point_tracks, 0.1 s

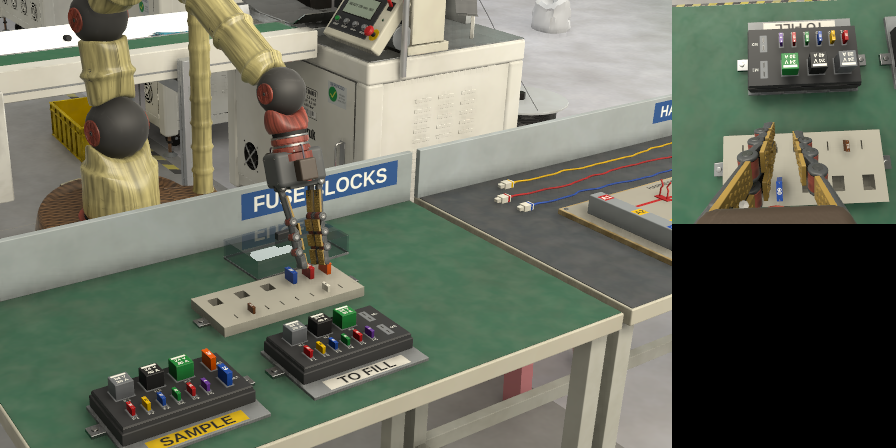R -44 52 1748, 17 98 11, -83 20 -52, 23. Base. Camera 848, 2 -92 -40
0: (296.6, 183.9, 1.735)
1: (319.3, 251.2, 1.759)
2: (298.1, 256.6, 1.737)
base: (0.000, 0.000, 0.000)

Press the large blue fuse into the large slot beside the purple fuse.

0: (283.5, 179.4, 1.780)
1: (305.7, 244.9, 1.805)
2: (284.9, 250.2, 1.783)
